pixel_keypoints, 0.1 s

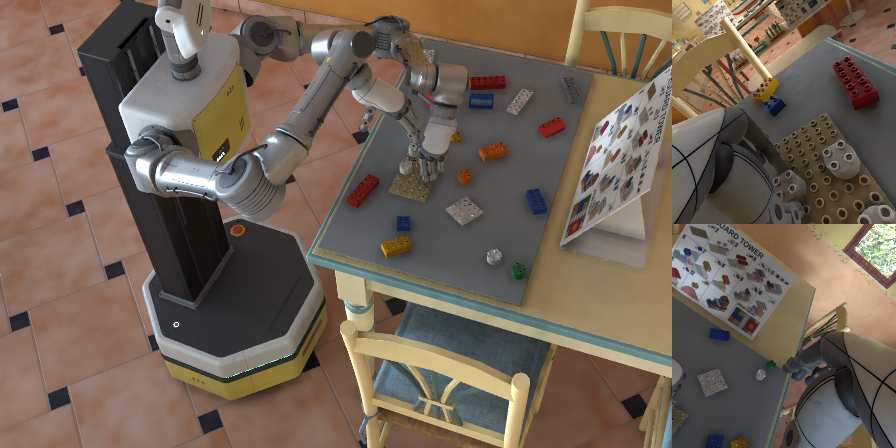R 117 -196 1796, 7 63 78, 91 28 -31, 104, tips 9 -10 133, 25 112 135, 7 113 135, -11 113 131. L 233 -133 2104, 7 62 78, 32 -75 58, 19, tips 15 -27 133, 17 -76 134, 7 -49 68, -11 -47 60. Base. Camera 1608, -7 -62 -78

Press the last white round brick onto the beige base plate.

R553298500527350500581372500 L593362495595404496590424494t500501500i500500500m500501506r500503506 B500500500
